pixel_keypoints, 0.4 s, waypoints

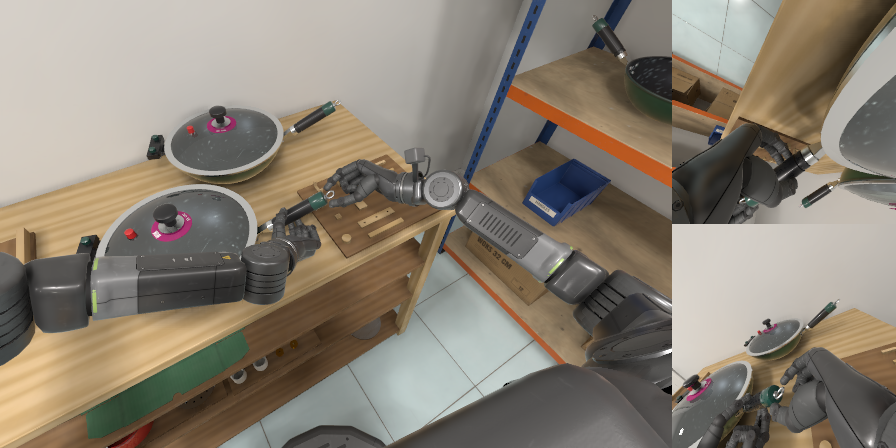R -7 -61 674, -87 44 22, -24 -77 58, 17, tips 15 25 124, 15 69 125, 6 43 74, -10 40 66, -21 39 60. L -98 -10 693, -13 -74 65, -46 -54 -71, 24, tips 15 -27 124, 24 -66 125, 7 -65 125, -10 -43 55, -22 -42 51. Base. Head -22 50. Camera 631, 0 -64 -77

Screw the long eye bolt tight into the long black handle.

R548412498499464513492444485t500500500i500500500m500500500l500500500 L456562499449486507456497492t501485496i499506499m499511496r500501500l500500500 B500500500
